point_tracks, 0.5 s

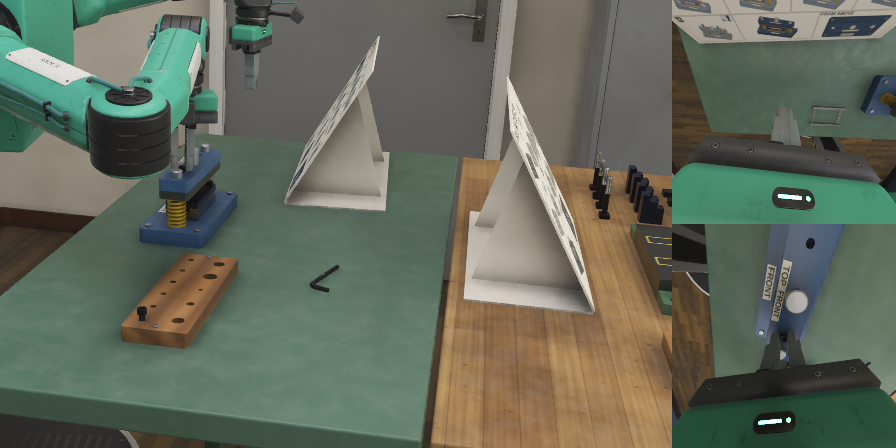R -257 -101 1602, -6 94 33, 96 -4 27, 12. L -174 -289 1972, -5 94 33, -27 31 -91, 0. Base. Camera 582, 5 -94 -34
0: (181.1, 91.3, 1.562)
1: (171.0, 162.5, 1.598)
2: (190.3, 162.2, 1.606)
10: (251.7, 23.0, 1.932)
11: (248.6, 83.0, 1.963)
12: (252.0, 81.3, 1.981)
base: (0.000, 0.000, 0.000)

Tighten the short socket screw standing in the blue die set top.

0: (181.4, 89.3, 1.560)
1: (166.6, 160.7, 1.594)
2: (194.9, 160.1, 1.607)
10: (251.7, 23.0, 1.932)
11: (248.7, 82.9, 1.963)
12: (252.1, 81.2, 1.981)
